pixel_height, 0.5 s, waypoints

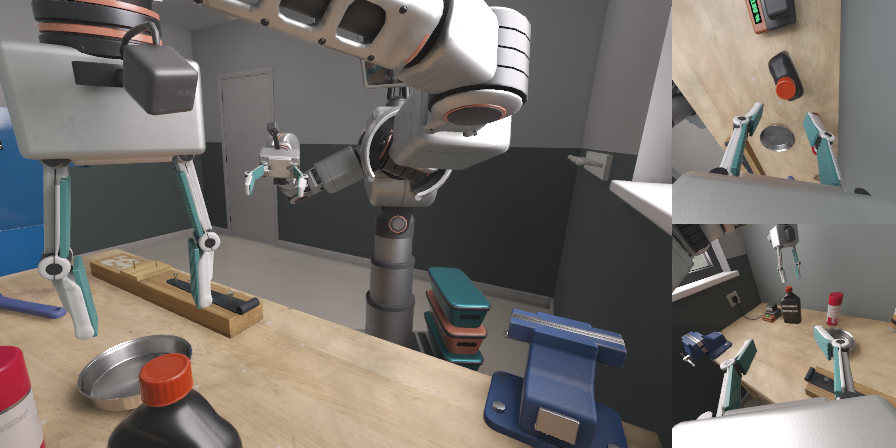R -132 101 719, 7 30 -95, -100 -4 -8, 98. L -154 125 250, -6 99 13, -83 2 -55, 71. Camera 395, 0 24 97, 100 -1 0

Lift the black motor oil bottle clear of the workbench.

R274188293495506495500 L151319263485515494500
